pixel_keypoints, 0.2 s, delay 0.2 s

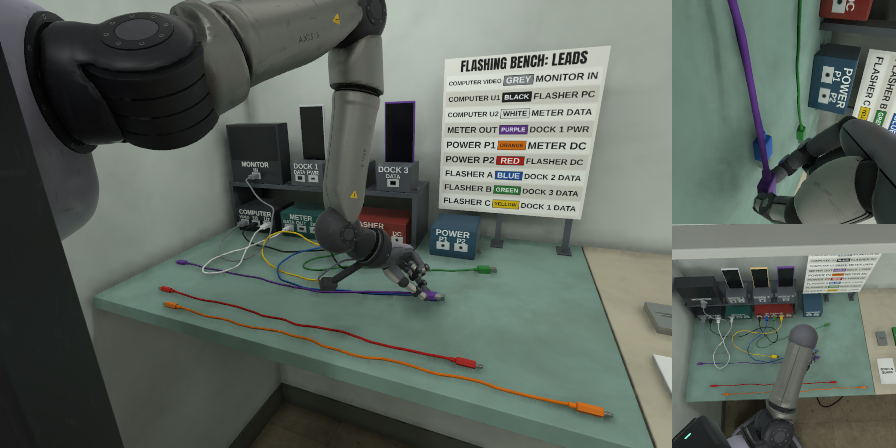R 150 116 643, 67 74 -3, 38 -32 87, 4, tips 12 29 104, 13 53 105, 6 37 53, -8 35 48. Base. Camera 362, -5 -94 -33

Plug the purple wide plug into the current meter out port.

R538520499584600505586592498t501509497i501491497m500501500r500501499 B500500500
